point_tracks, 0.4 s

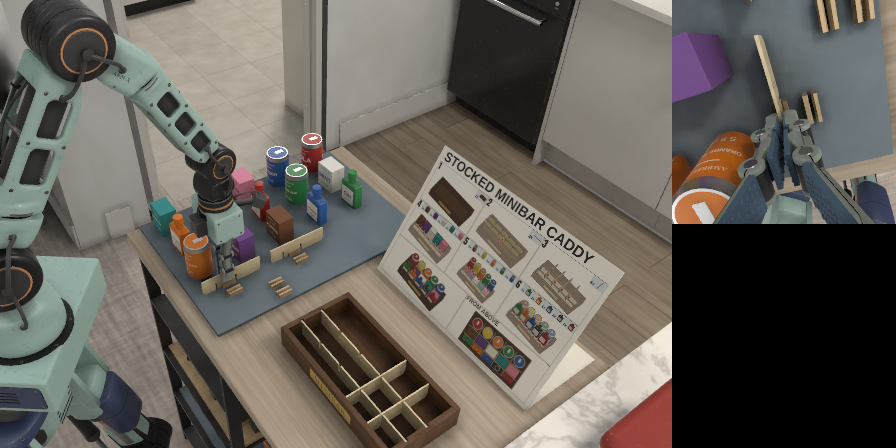R -224 95 1350, -2 74 67, 58 56 -59, 2. Base. Camera 1909, 2 -74 -67
0: (218.3, 226.1, 1.269)
1: (221.2, 266.8, 1.356)
2: (226.5, 273.2, 1.343)
base: (0.000, 0.000, 0.000)

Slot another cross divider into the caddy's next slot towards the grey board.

0: (217.6, 219.0, 1.256)
1: (220.8, 260.7, 1.343)
2: (225.7, 266.6, 1.331)
